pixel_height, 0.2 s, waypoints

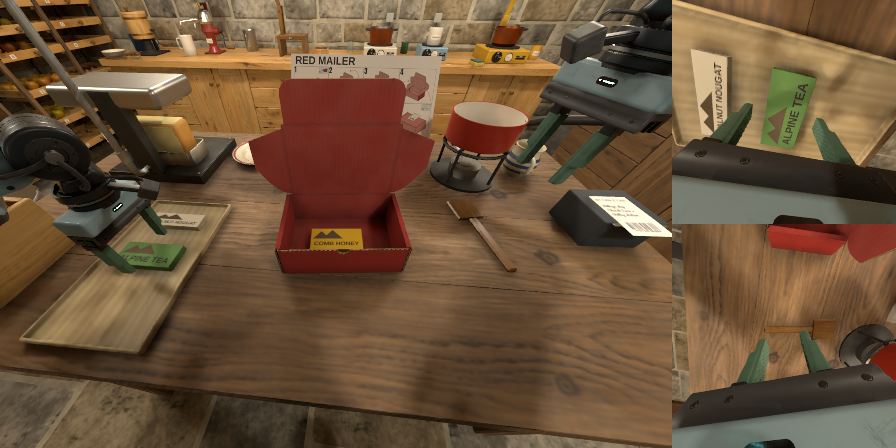R 306 178 292, -14 99 -1, -35 -4 94, 44. L -378 349 272, -1 100 -1, -10 -1 -100, 85. Base. Head 0 46. Camera 389, 0 72 69, 100 0 0

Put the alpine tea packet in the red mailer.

R543164211 L148253020500501500500 B500500500 E500500
